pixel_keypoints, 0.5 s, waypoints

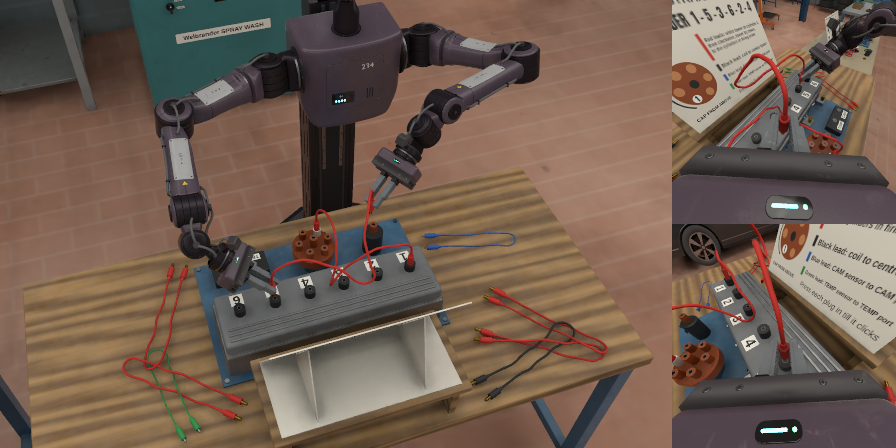R -152 145 1714, 82 49 30, -21 74 -64, 14. L 90 -56 1738, -59 81 -5, -74 -51 43, 14. Base. Camera 1590, 1 -65 -76

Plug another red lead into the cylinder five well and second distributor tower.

R392553499437584497435595503 L566404500534460498541467502 B500500500
